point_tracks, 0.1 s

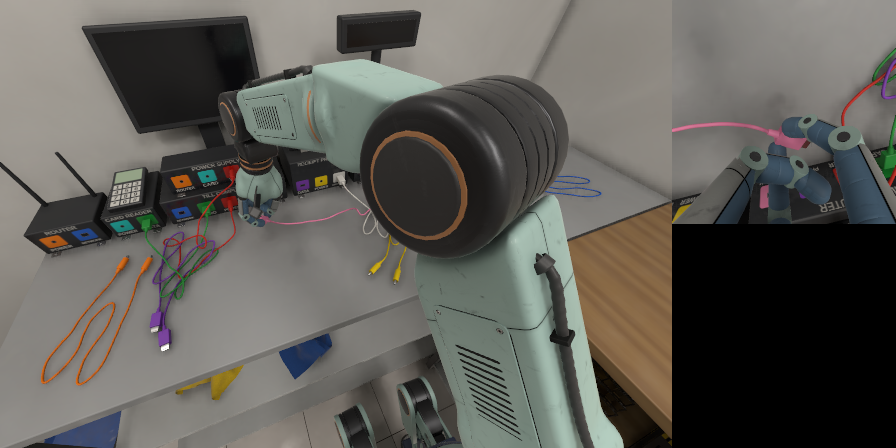R -166 -14 606, -12 64 76, -92 -37 17, 21, tips 0 28 102, 13 -1 144, -15 1 145. Base. Head -21 47. Camera 490, 0 -68 -73
0: (257.9, 176.9, 0.515)
1: (271.1, 220.1, 0.602)
2: (255.6, 213.7, 0.609)
3: (0.000, 0.028, 0.102)
4: (0.013, -0.001, 0.144)
5: (-0.015, 0.001, 0.145)
base: (0.000, 0.000, 0.000)
head: (-0.360, 0.820)

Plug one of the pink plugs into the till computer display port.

0: (265.2, 176.5, 0.524)
1: (274.2, 216.5, 0.616)
2: (266.5, 210.4, 0.624)
4: (-0.011, -0.003, 0.131)
5: (0.010, -0.002, 0.131)
